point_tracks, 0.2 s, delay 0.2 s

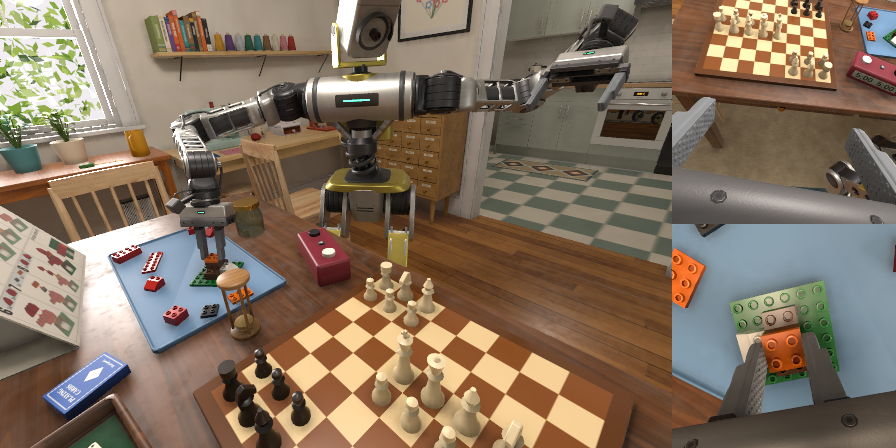R -292 72 731, 4 97 24, -99 1 12, 31. L 443 -234 596, -59 79 -16, -58 -28 76, 110. Base. Camera 428, -6 -90 -43
0: (205.0, 203.5, 0.703)
1: (222.1, 253.3, 0.728)
2: (201.9, 253.3, 0.734)
10: (591.8, 58.3, 0.615)
11: (528.0, 102.9, 0.645)
12: (605.9, 101.5, 0.546)
base: (0.000, 0.000, 0.000)

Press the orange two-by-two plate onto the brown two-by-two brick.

0: (205.2, 206.0, 0.705)
1: (225.6, 255.5, 0.730)
2: (199.5, 255.4, 0.738)
10: (591.8, 57.8, 0.613)
11: (527.9, 102.6, 0.644)
12: (605.9, 101.1, 0.545)
